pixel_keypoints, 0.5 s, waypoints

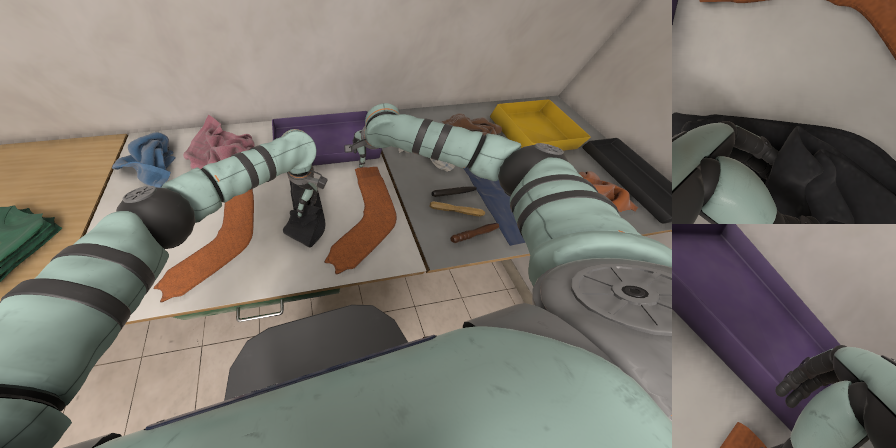R 72 -209 697, -2 50 86, -18 -85 49, 49, tips 13 9 104, 18 70 105, 3 70 106. L -92 -36 648, -27 88 39, -31 31 -90, 35, tips 13 -15 104, 18 -63 106, 3 -64 105. Base. Head -15 55. Camera 1397, 2 -50 -86

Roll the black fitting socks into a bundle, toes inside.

R527347500524408503519388497t500500500i500500500m500500500 L479389458464458460475451474t500500500i500500500 B500500500
